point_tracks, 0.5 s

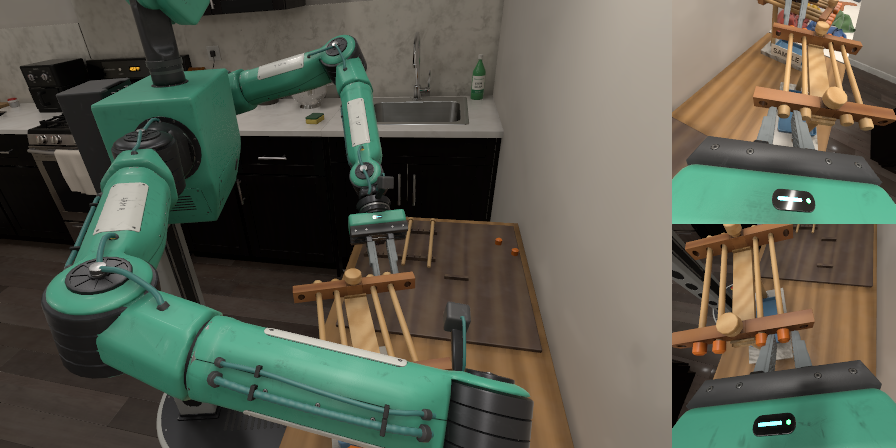R 119 220 537, -1 25 97, 99 -12 4, 23. L 93 91 762, 11 88 -46, -99 11 -4, 23. Base. Camera 1504, -8 -86 -51
0: (451.1, 405.3, 0.421)
1: (408.8, 390.7, 0.536)
2: (440.5, 386.3, 0.538)
10: (374.5, 215.9, 0.818)
11: (373.3, 272.7, 0.761)
12: (395.7, 270.1, 0.763)
base: (0.000, 0.000, 0.000)

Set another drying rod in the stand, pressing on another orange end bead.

0: (467.4, 365.6, 0.402)
1: (416.2, 365.6, 0.514)
2: (454.0, 358.5, 0.518)
10: (378.8, 199.9, 0.882)
11: (374.6, 251.4, 0.826)
12: (398.8, 249.2, 0.827)
